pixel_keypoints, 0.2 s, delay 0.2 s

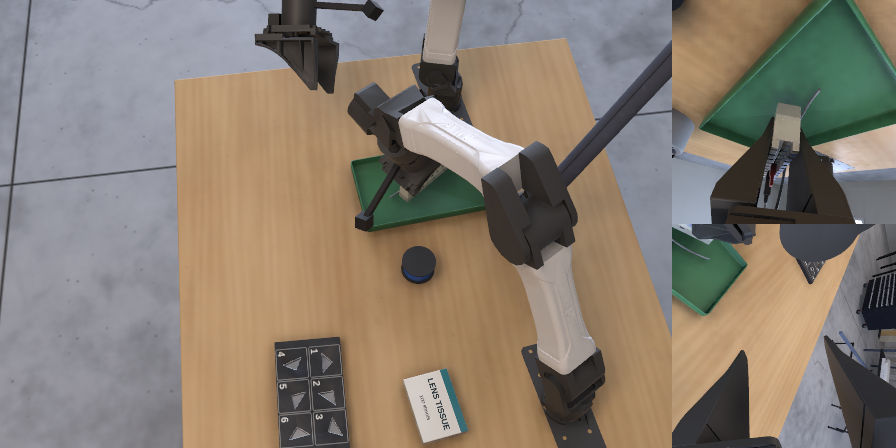R -22 -226 1250, -4 99 11, -33 9 -94, 75. L 127 -62 1316, 35 16 92, -68 -63 37, 19. Camera 1169, -2 -49 -87

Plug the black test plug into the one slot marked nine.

R487177500494293500473287501 L553423501567437499579453502
